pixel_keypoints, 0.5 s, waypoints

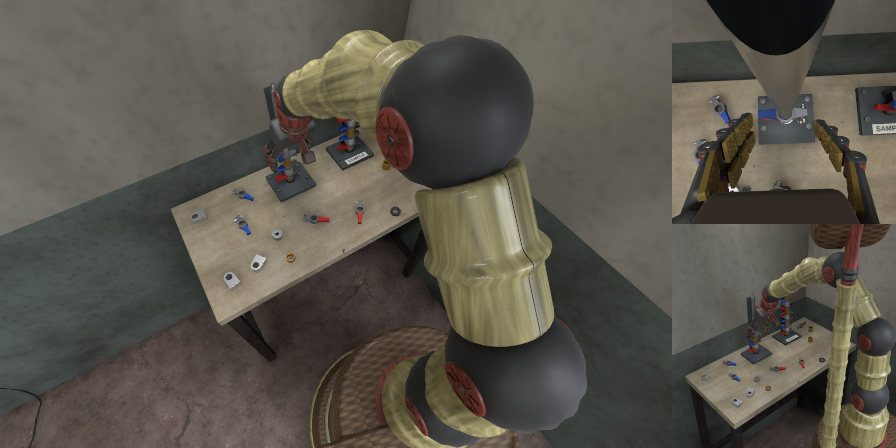R -128 -181 864, -20 20 96, 86 -44 28, 80. Base. Camera 1502, 0 -52 -85

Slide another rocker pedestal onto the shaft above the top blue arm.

R443415407433443433459434413 B500500500
